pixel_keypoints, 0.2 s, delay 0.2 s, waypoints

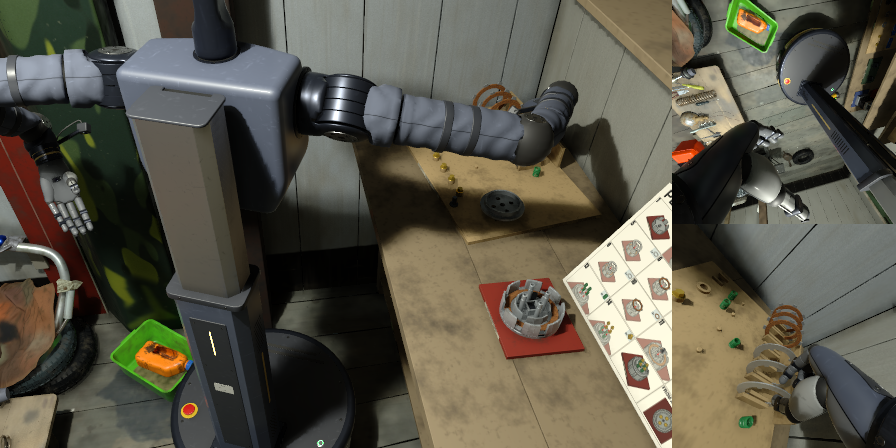R 508 -229 1520, 20 64 74, -15 -73 67, 8, tips 15 30 124, 16 63 126, 6 44 74, -10 40 67, -21 39 60. L -576 -33 1332, 59 61 -52, 9 -70 -71, 96, tips 15 12 123, 21 -106 124, 4 -106 125, -13 -107 122, -28 -104 102. Base. Camera 1798, -1 -73 -69

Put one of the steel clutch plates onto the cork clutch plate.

R696311500695369502693362498t500506500i500493500m500500499r500500500l499500500 L228432500241449500252503500 B500500500
